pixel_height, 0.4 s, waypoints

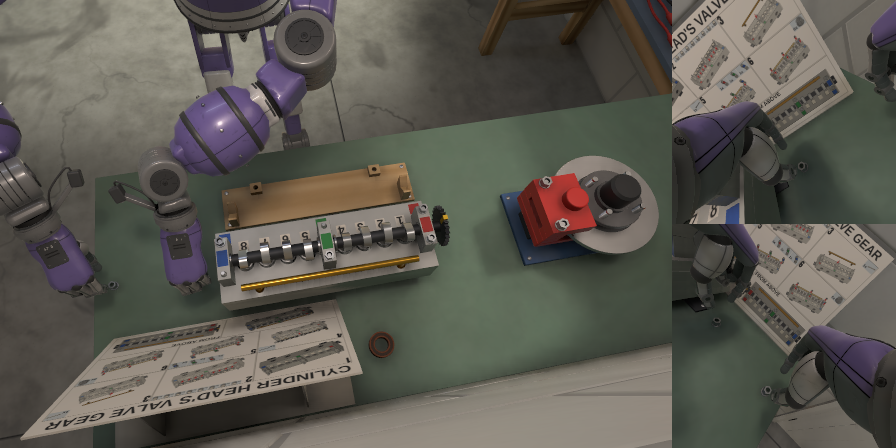R -409 801 204, 0 100 0, 44 0 -90, 15, tips 15 26 125, 15 67 125, 6 43 74, -10 40 66. L -241 801 209, 0 100 0, -18 0 98, 14, tips 15 -26 124, 15 -68 125, 6 -43 74, -10 -40 66. Base. Camera 868, 2 93 36, 100 -3 0

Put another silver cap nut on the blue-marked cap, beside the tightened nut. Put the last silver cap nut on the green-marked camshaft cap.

R110282017500451500500t500500500i500500500m500500499r500500500 L198280016500489499501t500500500i500500500m500499500r500499499
